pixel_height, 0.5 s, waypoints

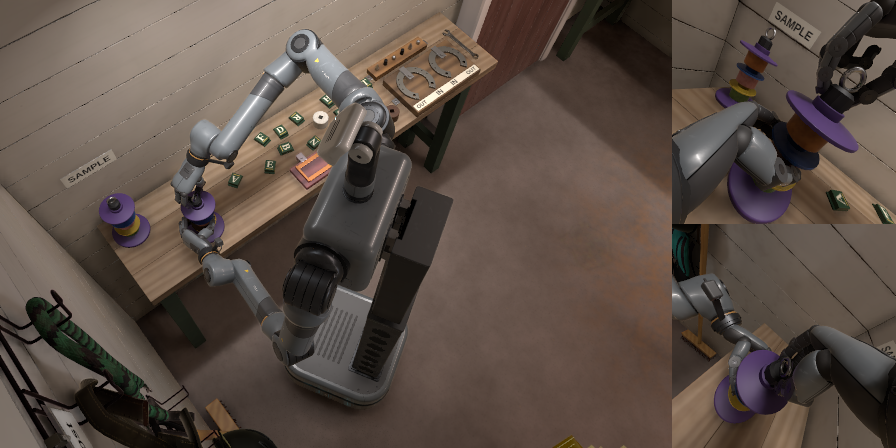R -357 1491 802, 0 100 0, -68 0 -73, 15, tips 13 31 122, 25 69 124, 6 58 123, -14 43 56. L -354 1602 791, 13 33 94, 99 1 -13, 48, tips 17 -14 123, 26 -78 125, 6 -79 125, -16 -88 121. Base. Camera 1685, 4 90 44, 100 -4 0

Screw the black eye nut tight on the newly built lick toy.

R195197196499596499485t512537481i498475491m500491497r500500500 L200218078498500500486t503458487i498526494m500516496r497505500 B500500500
